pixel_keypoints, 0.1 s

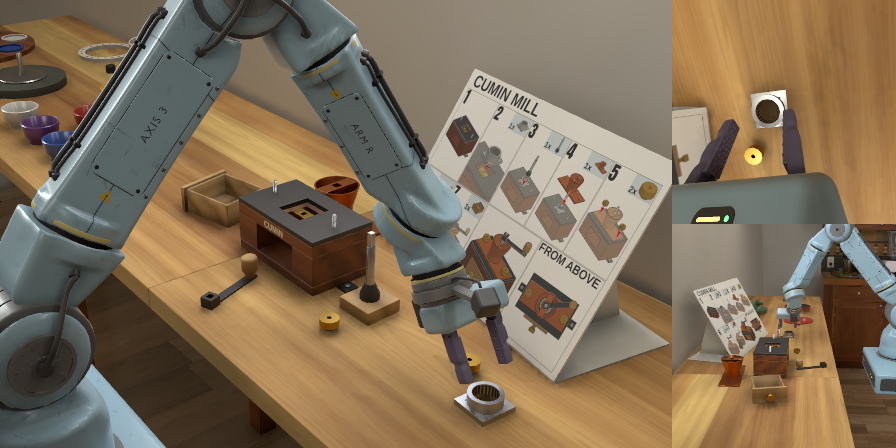R 151 169 1021, 30 95 4, -79 28 -55, 54. Base. Camera 672, 1 -89 -45

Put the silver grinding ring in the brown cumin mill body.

R599599508652727508607763508
